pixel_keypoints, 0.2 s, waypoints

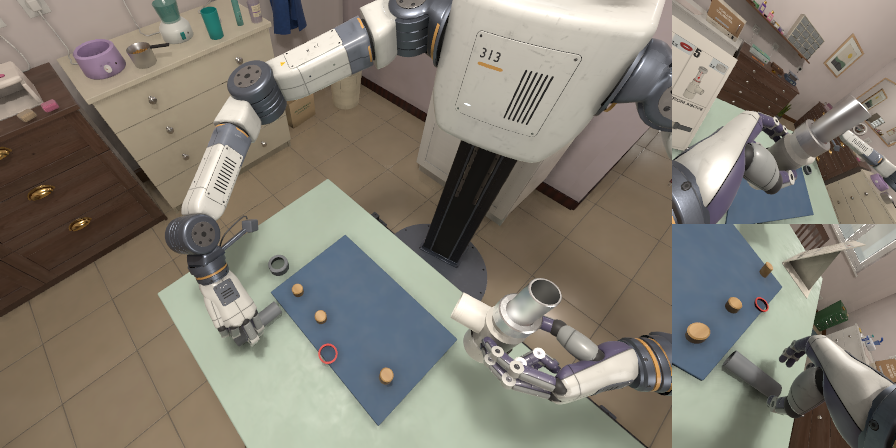R -191 204 669, -11 66 74, 66 60 -44, 55, tips 15 12 124, 23 81 126, 7 82 126, -10 40 66, -22 39 60. L 226 144 435, -70 -40 58, 66 -68 33, 44, tips 11 -17 124, 25 -76 126, 6 -77 126, -10 -42 56, -22 -41 51. Base. Camera 1529, -4 -56 -83

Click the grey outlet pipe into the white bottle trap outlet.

R402604506399626507419668503t500500500i500499500m500500499r499500500l500500500 L771752499674636494656679505t506460486i498519496m499521493r500500500l501501500 B500500500
